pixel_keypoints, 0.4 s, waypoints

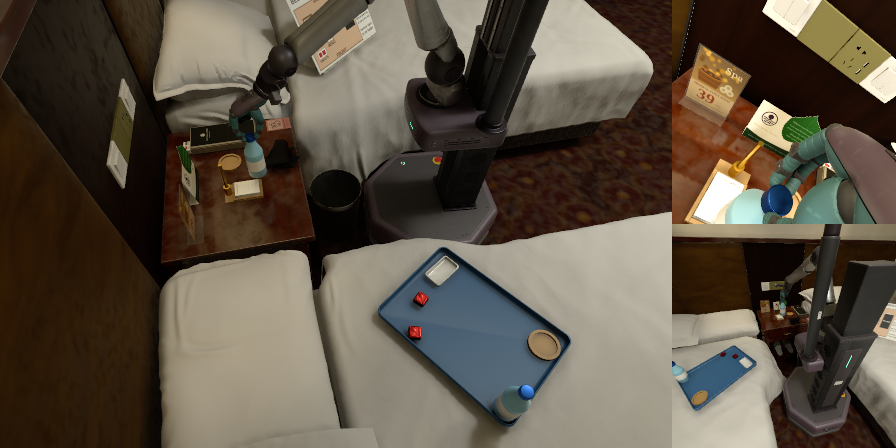R -244 -247 1157, -2 64 77, -99 9 -10, 20, tips 14 27 124, 24 61 125, 6 62 125, -10 43 56, -22 42 51. Base. Camera 1546, -1 -59 -80

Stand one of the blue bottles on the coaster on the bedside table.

R378290551390345546381345549t502516495i498491497m500493497r500500500l500500500
